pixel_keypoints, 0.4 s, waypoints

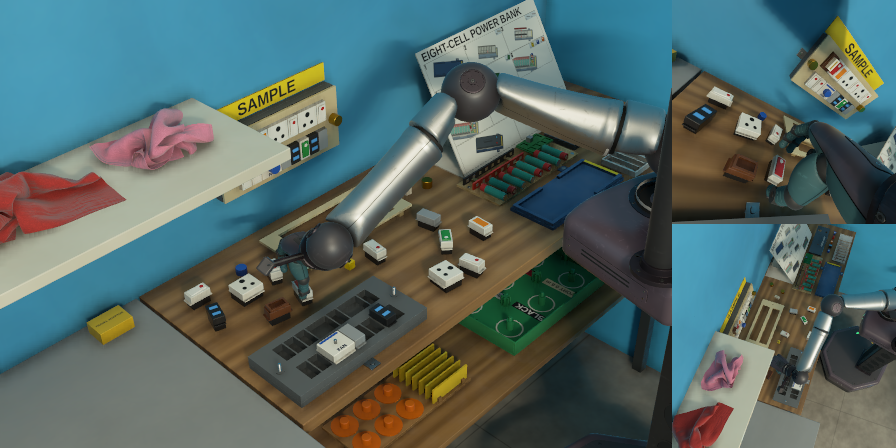R -75 102 1730, -3 68 73, -39 -68 62, 57, tips 15 11 124, 24 83 125, 7 82 125, -10 42 63, -21 39 59. Base. Camera 1148, -5 -82 -57

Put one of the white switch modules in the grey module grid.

R435475550442559549429517548t500500500i500499500m500500500r500498502l501500501 B500500500
